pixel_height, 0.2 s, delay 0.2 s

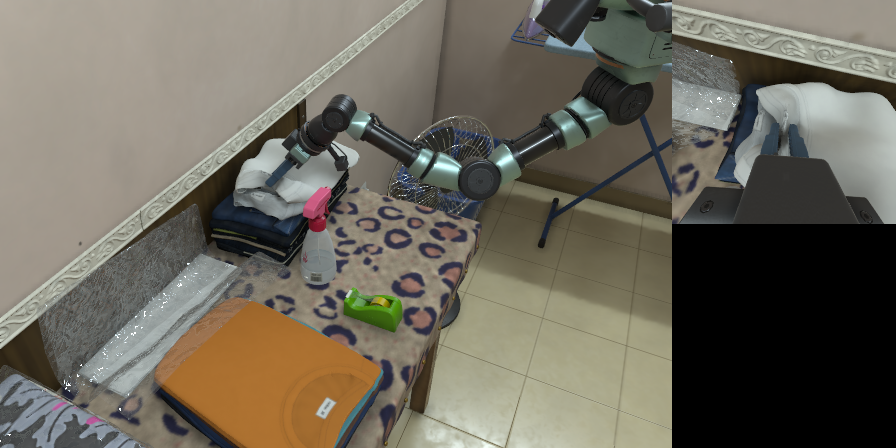R -138 713 1065, -60 77 20, 31 -1 95, 14. Camera 876, 0 62 78, 100 0 0

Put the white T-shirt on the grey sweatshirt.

R268190144500486501495
